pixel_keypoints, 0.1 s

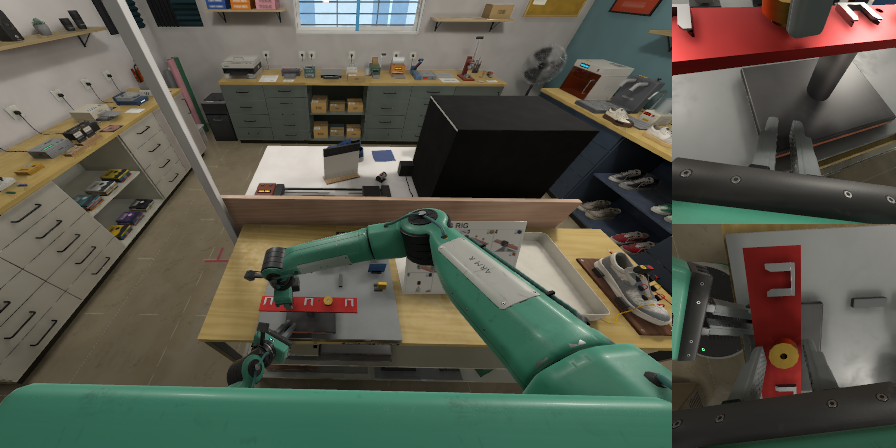R -154 248 736, 0 69 73, -12 -72 68, 40. L -160 352 775, 36 -16 92, 90 33 -30, 14. Base. Head 1 47. Camera 850, 0 -68 -73

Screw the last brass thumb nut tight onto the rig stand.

R446584501456622505449600496 L432686506457655506449649506 B500500500 E500500
